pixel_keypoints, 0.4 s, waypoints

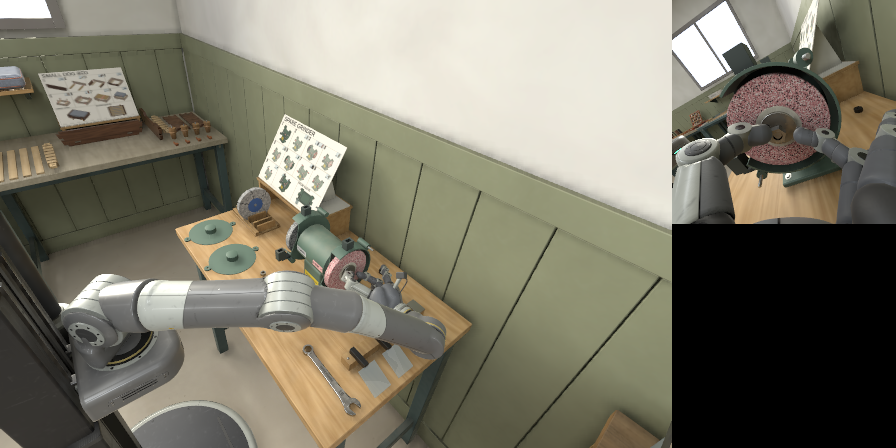R 54 149 1016, -63 -49 61, 65 11 75, 26, tips 0 -27 158, 30 125 157, 0 22 160, -30 122 160. Base. Camera 882, 5 -81 -58

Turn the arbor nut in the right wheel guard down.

R539616492507577496514577490t500504499i500500500m500500500r500503497 B500500500
